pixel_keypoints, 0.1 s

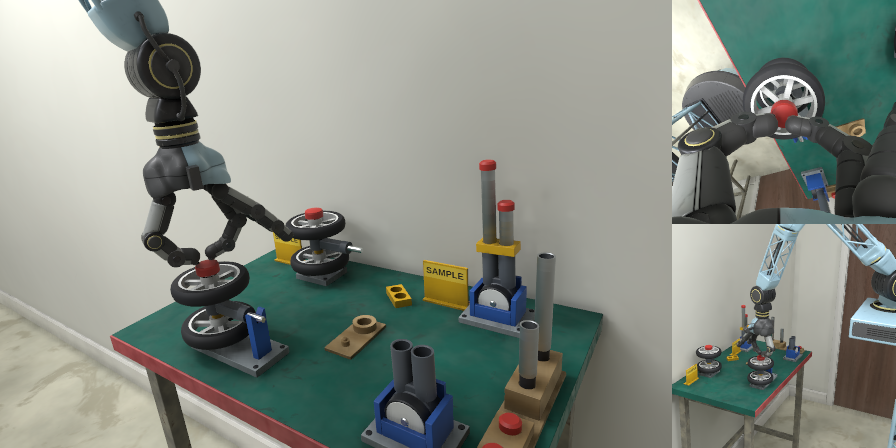R -200 52 721, 11 93 34, 87 -26 42, 7, tips 0 -19 158, 30 125 157, 0 12 160, -30 124 157. Camera 420, -11 -94 -33

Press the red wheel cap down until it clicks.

R352436500362552502376546498t500505500i500500500m500496500r500500500
